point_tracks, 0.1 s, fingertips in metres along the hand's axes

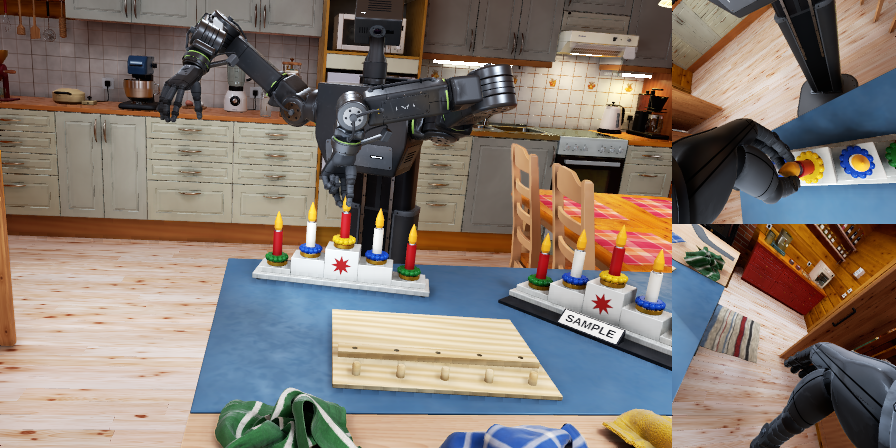R -344 -247 1355, -7 96 27, -42 22 -88, 81, tips 13 -10 103, 18 89 104, 3 90 105, -11 90 102, -24 88 86. L 22 -47 1292, 8 99 -9, 38 -11 -92, 13, tips 13 -26 104, 20 -52 105, 6 -52 103, -9 -35 47, -18 -35 43. Base. Camera 480, 7 -96 -26
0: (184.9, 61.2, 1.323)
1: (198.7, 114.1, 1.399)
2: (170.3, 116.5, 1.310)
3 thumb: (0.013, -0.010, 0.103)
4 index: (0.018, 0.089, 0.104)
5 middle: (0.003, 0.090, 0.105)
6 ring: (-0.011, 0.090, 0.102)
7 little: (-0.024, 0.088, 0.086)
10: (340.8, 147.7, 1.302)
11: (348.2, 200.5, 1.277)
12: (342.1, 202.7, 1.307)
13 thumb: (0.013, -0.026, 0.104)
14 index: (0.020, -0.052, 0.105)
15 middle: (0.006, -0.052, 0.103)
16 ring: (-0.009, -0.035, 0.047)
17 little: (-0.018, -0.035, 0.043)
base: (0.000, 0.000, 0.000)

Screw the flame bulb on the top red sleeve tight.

0: (184.9, 61.2, 1.323)
1: (198.6, 114.1, 1.400)
2: (170.3, 116.5, 1.311)
10: (354.2, 148.1, 1.307)
11: (344.8, 200.4, 1.285)
12: (346.5, 201.9, 1.304)
13 thumb: (0.014, -0.038, 0.100)
14 index: (0.019, -0.046, 0.103)
15 middle: (0.005, -0.049, 0.102)
16 ring: (-0.009, -0.036, 0.047)
